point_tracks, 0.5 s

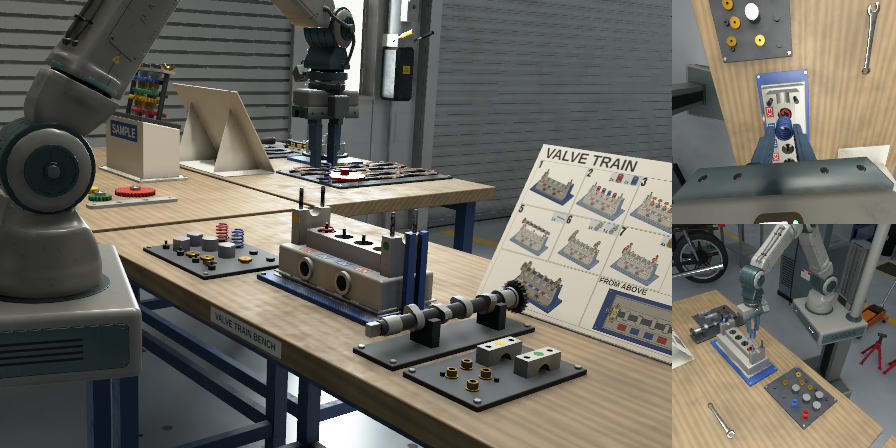R -21 -112 1452, -4 98 21, 78 -10 62, 25. Base. Camera 1244, 4 -98 -21
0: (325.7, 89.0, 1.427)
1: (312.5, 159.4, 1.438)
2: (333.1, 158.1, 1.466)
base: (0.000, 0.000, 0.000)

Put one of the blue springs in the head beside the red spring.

0: (347.4, 123.2, 1.392)
1: (339.6, 194.5, 1.411)
2: (348.8, 193.6, 1.423)
